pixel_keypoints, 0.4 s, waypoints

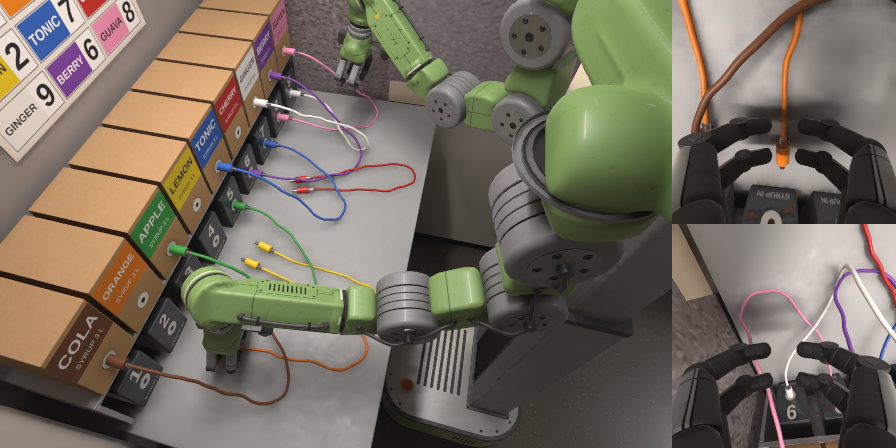R 44 -385 1130, -9 50 86, -45 75 -48, 24, tips 18 -20 131, 18 20 131, -18 20 131, -18 -20 131. L -215 251 861, -8 55 83, -11 82 -56, 24, tips 18 20 131, 18 -20 131, -18 -20 131, -18 20 131. Base. Camera 1721, -4 -56 -83

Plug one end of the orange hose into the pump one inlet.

R521229500519279501511295498i500500500m500500500r500500500 L388655519393696520397671514t500496500i500505500m500505500r500495500 B500500500
